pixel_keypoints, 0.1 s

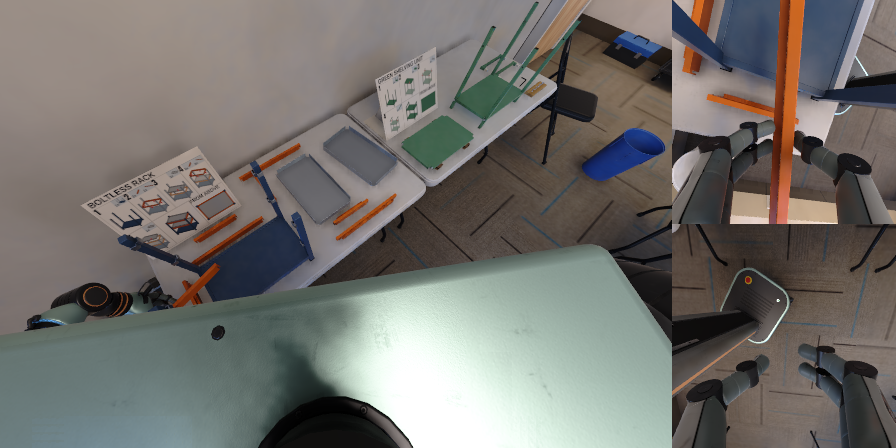R 229 255 676, -6 45 89, 71 -61 36, 31, tips 0 -25 145, 12 23 146, -12 23 146. L -522 268 717, 22 39 89, 79 47 -40, 15, tips 0 15 144, 12 -17 146, -12 -17 146. Base. Camera 930, 0 -42 -91

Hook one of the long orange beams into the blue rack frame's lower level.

R592616500568636497580613502t500500500i500501500m500501500 L299619500339626504336620495t500480491i500520491m500519492 B498498489
